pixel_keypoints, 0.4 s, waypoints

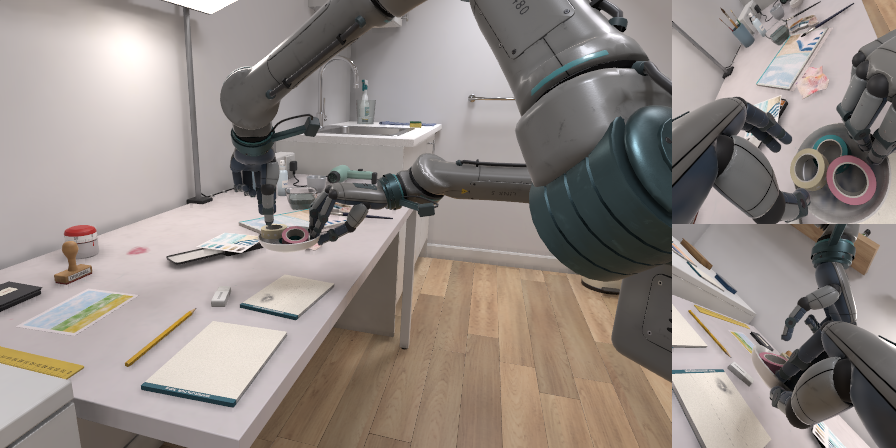R -28 22 811, -59 79 15, -79 -53 -32, 0, tips 15 43 120, 21 57 122, 4 54 123, -13 58 119, -28 54 107. L -117 -21 803, 3 96 28, 18 27 -95, 51, tips 15 -14 122, 24 -81 123, 6 -81 123, -9 -32 78, -18 -33 70. Camera 340, 1 -96 -27

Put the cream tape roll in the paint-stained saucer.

R524435500487522500478513500t500521489i500488496m501493497r500497499l500500500 L382353430393474426388457442t500506500i500494500m500495500r500501499l500500500
